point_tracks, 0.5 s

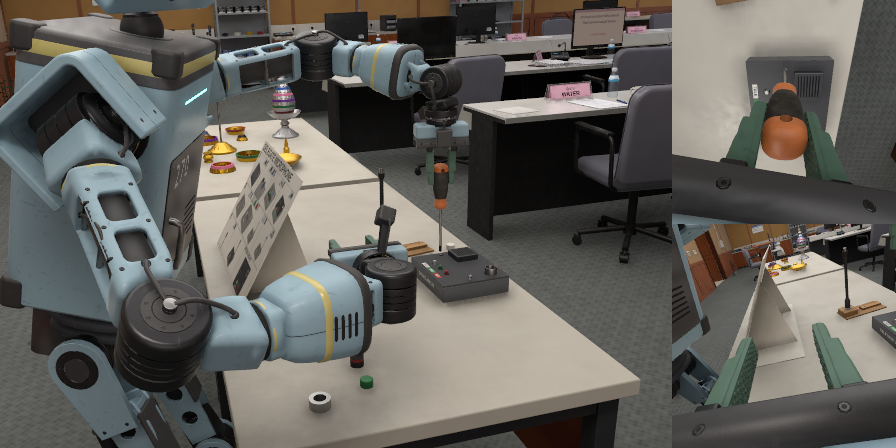R 26 34 1080, -23 -26 94, 97 -11 20, 50. L 229 -100 1447, 4 95 31, 100 -5 3, 32. Base. Camera 608, -4 -94 -33
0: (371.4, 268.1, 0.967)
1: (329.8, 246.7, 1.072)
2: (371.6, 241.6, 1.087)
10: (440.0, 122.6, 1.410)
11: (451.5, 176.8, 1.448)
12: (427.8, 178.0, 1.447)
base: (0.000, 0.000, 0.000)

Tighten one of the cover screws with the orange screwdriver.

0: (371.3, 268.7, 0.967)
1: (329.8, 247.1, 1.073)
2: (371.6, 242.0, 1.087)
10: (438.0, 122.9, 1.409)
11: (439.7, 176.5, 1.455)
12: (437.6, 178.9, 1.437)
